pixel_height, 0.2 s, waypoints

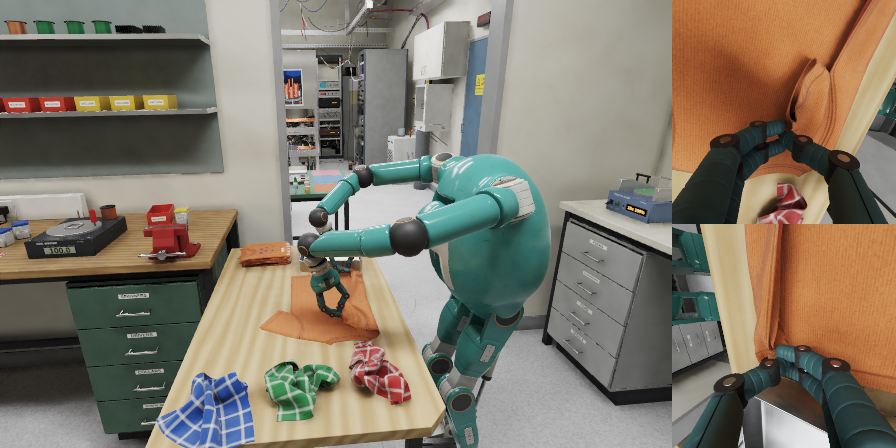R 32 633 1336, 44 90 4, -89 44 -9, 0, tips 0 1 141, 12 -1 143, -12 4 145. L -5 624 1020, 33 94 4, 90 -32 29, 0, tips 0 4 141, 12 -7 144, -12 -4 144. Base. Camera 668, -1 32 95, 100 2 0

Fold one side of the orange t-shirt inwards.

R345268033500500498500t500519487i500485491m500479488 L333313034499498498500t500480487i500520490m500518490
